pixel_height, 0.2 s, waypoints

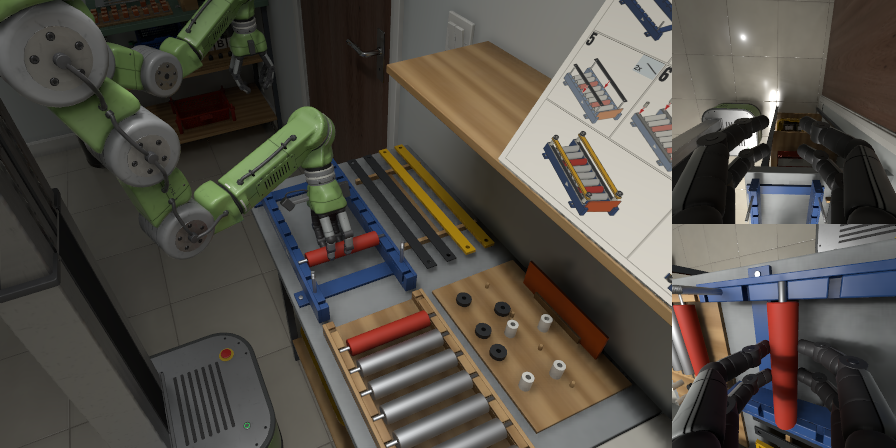R -34 742 723, 15 92 -36, -35 39 85, 25, tips 18 -20 146, 18 21 146, -18 21 146, -18 -20 146. L -254 629 1256, 0 100 0, 92 0 39, 33, tips 18 25 147, 18 -25 147, -18 -25 147, -18 25 147. Base. Camera 799, -3 68 73, 100 5 0

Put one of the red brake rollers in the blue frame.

R335249052500499500485t500525489i500466483m500466483r500533484 L254083170500500501501i500500500m500500500r500500500 B500500500
